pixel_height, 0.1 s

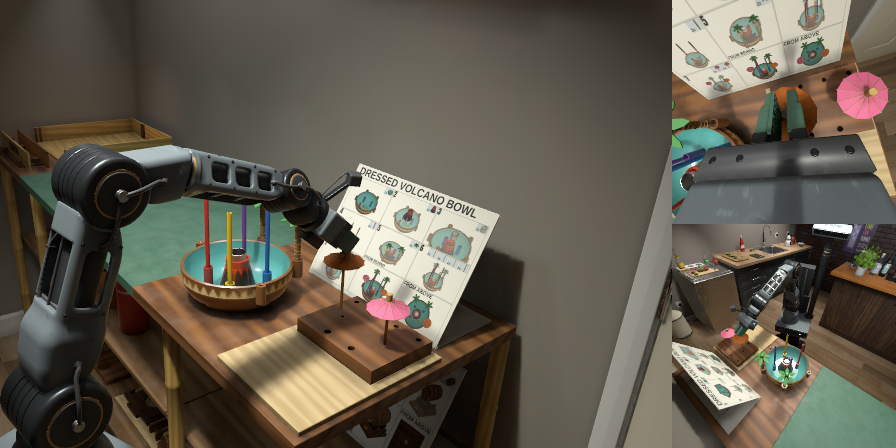R 47 458 1053, 63 66 41, 55 0 -84, 11. Base. Camera 668, 2 37 93, 100 -6 0

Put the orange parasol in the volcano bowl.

R331223244500500500496 B500500500
